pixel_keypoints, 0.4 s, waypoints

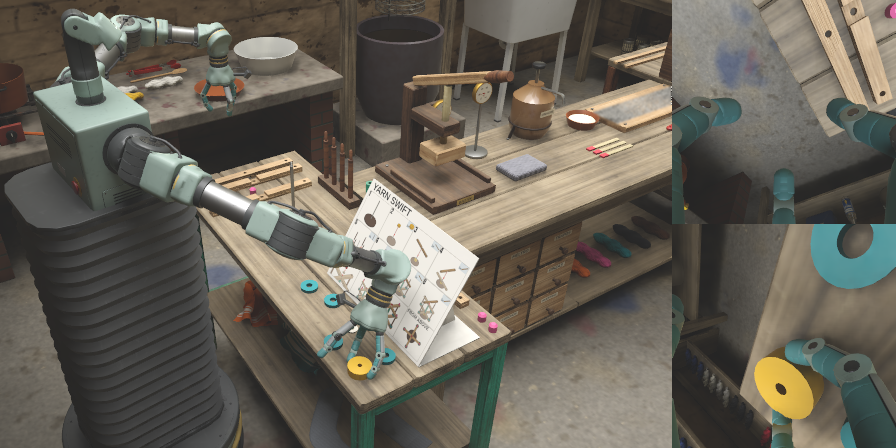R 38 320 1625, -38 92 13, 82 27 51, 87, tips 0 -86 146, 10 4 148, -51 27 151. L -376 -391 2303, 1 83 56, 52 48 -71, 72, tips 0 44 147, 38 -22 146, -38 -22 146. Base. Camera 1959, -1 -83 -56

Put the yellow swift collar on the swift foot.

R534630498498693500530703496t500501501i483504492m514495500 L384274500394333498381316501t500500500i500500500m500500500 B500500500
